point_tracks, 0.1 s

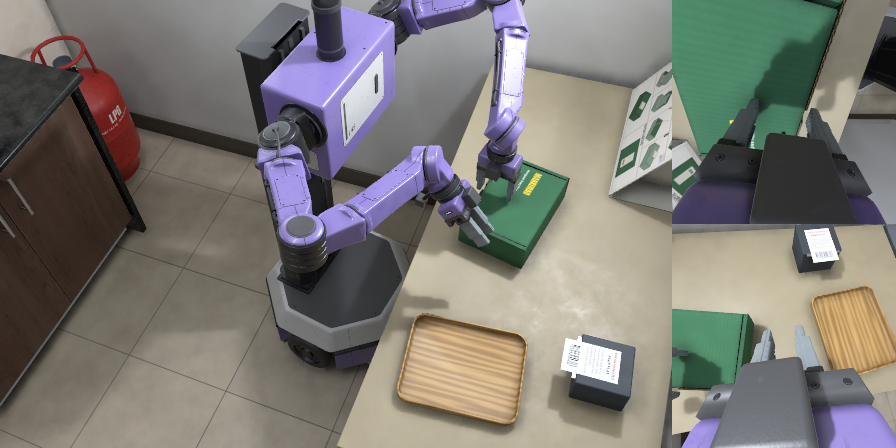R 326 23 1543, 64 72 29, -39 62 -67, 31. L 397 -88 1743, 8 61 79, -83 -40 39, 70. Base. Camera 2251, -7 -60 -79
0: (450.7, 194.0, 1.508)
1: (485.7, 226.3, 1.560)
2: (479.8, 241.0, 1.526)
10: (499.7, 154.6, 1.649)
11: (478.3, 181.1, 1.761)
12: (511.4, 194.6, 1.725)
base: (0.000, 0.000, 0.000)

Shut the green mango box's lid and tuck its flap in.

0: (450.5, 193.8, 1.508)
1: (485.5, 226.1, 1.560)
2: (479.6, 240.8, 1.526)
10: (501.3, 141.7, 1.615)
11: (479.5, 169.6, 1.727)
12: (513.3, 183.1, 1.692)
